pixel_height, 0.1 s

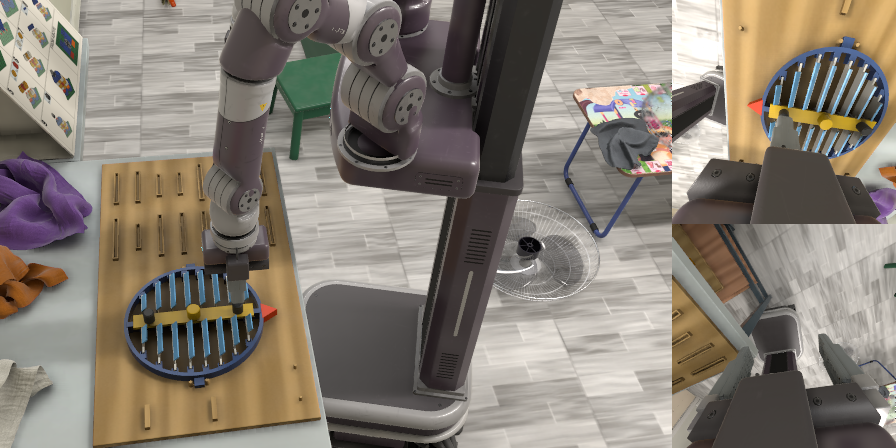R -120 983 1359, 0 100 0, 12 0 99, 94. L -103 994 828, -1 100 0, -99 -1 -17, 0. Base. Camera 1072, 4 71 70, 100 -5 0

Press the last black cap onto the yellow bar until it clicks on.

R250084089 L236291078 B500500500
